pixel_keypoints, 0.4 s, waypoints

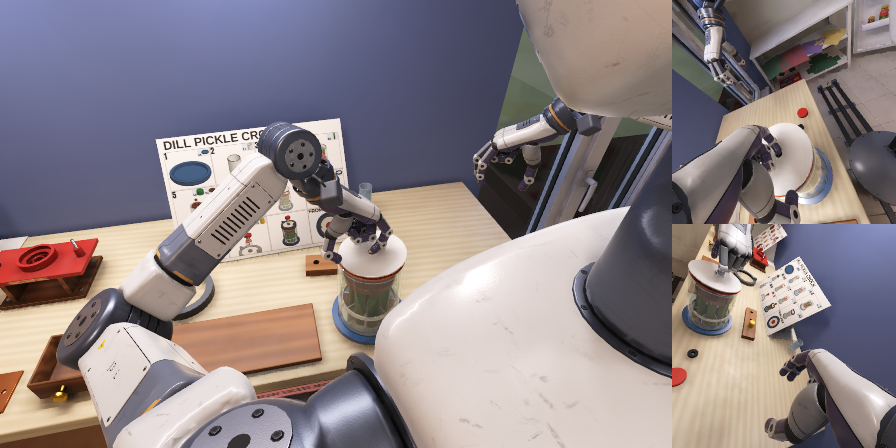R 336 -87 736, 2 78 63, -91 -24 33, 62, tips 14 8 124, 23 85 126, 6 85 125, -10 40 66, -22 39 60. L 34 56 620, -1 87 49, -91 19 -37, 36, tips 15 -12 112, 16 -82 112, 6 -43 74, -10 -40 66, -22 -39 59. Base. Camera 621, -2 -78 -63

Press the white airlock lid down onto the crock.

R681351501684440502644428499t500500500i500500500m500500500r500500500l500500500 L519453508500555504531543508t500500500i499499502m500500500r500500500l501500500 B500500500
